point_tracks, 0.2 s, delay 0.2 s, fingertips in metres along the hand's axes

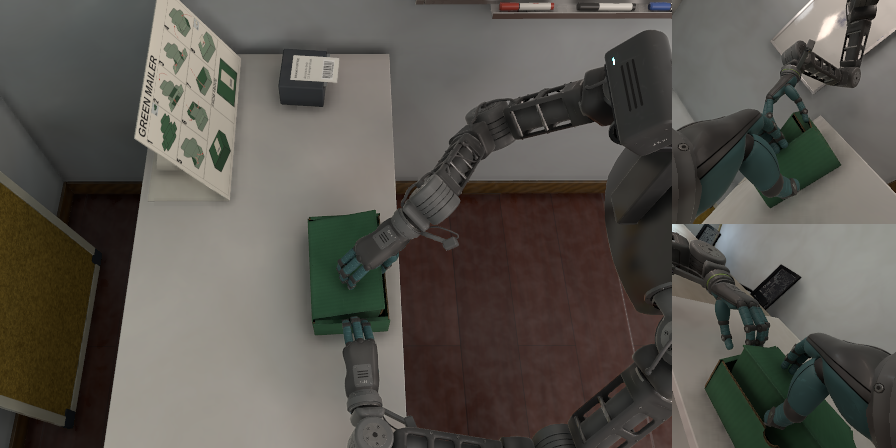R 61 105 1356, -24 54 80, -83 32 -46, 66, tips 16 5 125, 21 86 125, 4 86 125, -13 86 122. L 49 232 1336, -10 -28 95, 6 96 29, 50, tips 15 -15 124, 21 -80 125, 4 -79 125, -13 -80 122. Base. Camera 2147, 0 -44 -90
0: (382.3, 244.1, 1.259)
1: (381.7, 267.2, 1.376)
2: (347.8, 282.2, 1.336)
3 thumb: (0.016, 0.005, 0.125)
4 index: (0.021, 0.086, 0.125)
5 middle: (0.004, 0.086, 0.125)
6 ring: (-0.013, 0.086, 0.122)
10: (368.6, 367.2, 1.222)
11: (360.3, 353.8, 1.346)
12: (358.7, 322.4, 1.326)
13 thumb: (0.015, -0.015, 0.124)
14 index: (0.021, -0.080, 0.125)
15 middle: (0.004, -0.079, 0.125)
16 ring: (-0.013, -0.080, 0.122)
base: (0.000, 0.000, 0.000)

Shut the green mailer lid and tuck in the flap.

0: (383.6, 243.7, 1.264)
1: (378.5, 268.8, 1.375)
2: (352.4, 280.4, 1.343)
3 thumb: (0.015, 0.021, 0.124)
4 index: (0.021, 0.076, 0.125)
5 middle: (0.004, 0.081, 0.125)
6 ring: (-0.013, 0.079, 0.122)
10: (369.2, 366.3, 1.239)
11: (361.8, 353.0, 1.362)
12: (360.2, 328.0, 1.349)
14 index: (0.021, -0.054, 0.119)
15 middle: (0.004, -0.069, 0.123)
16 ring: (-0.013, -0.081, 0.122)
